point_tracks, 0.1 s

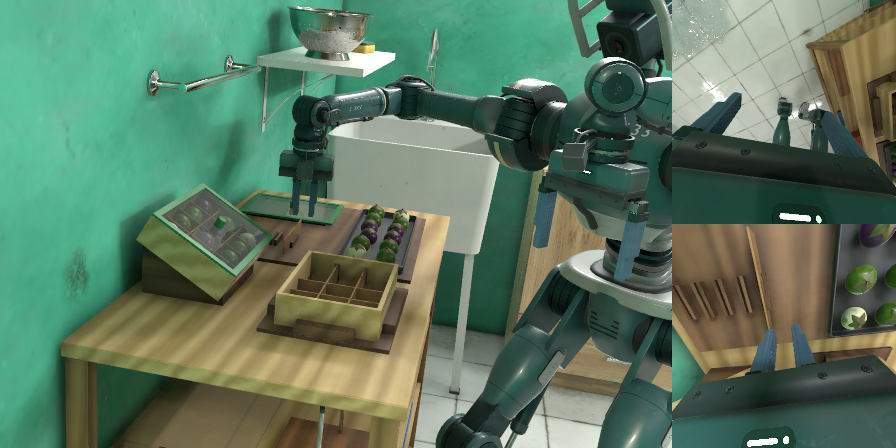R -69 -30 1605, -9 95 30, 99 10 -5, 22. L 306 36 946, -9 95 30, -61 -29 74, 110. Base. Camera 1318, 9 -95 -30
0: (306.9, 153.2, 1.569)
1: (292.9, 207.6, 1.605)
2: (312.5, 209.7, 1.604)
10: (598.5, 158.1, 0.910)
11: (537.7, 236.1, 0.994)
12: (626.1, 269.3, 0.898)
base: (0.000, 0.000, 0.000)

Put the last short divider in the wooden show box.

0: (301.8, 151.6, 1.597)
1: (287.8, 204.7, 1.636)
2: (306.8, 207.3, 1.630)
10: (598.5, 158.1, 0.910)
11: (537.7, 236.1, 0.994)
12: (626.2, 269.3, 0.898)
